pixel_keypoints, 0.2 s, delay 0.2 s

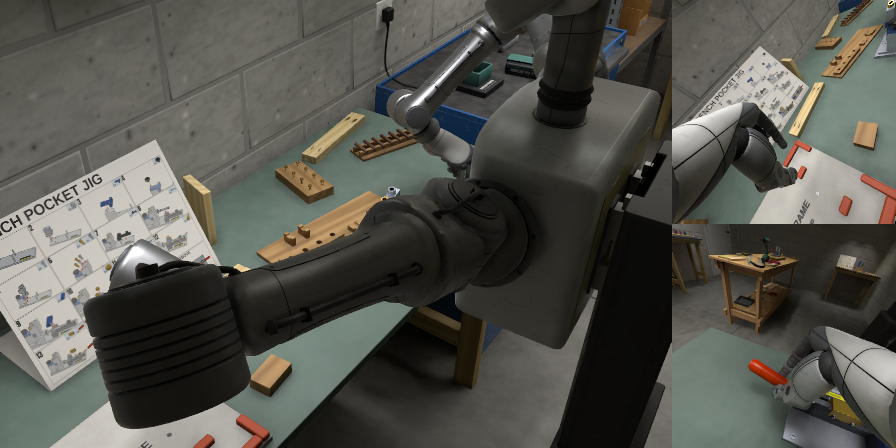R 300 -118 1663, 24 56 79, 80 34 -49, 5, tips 16 35 134, 17 63 135, 7 49 67, -11 46 60. L -249 167 1043, 0 81 59, 37 55 -75, 20, tips 14 -26 134, 17 -76 135, 7 -47 80, -11 -43 71. Base. Camera 1806, 0 -81 -59

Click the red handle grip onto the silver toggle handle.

R616383496618430495625433497t503521493i503481492r500500500 L321573500336677502331654498t501499500i500501500m500500500r500500500 B500500500
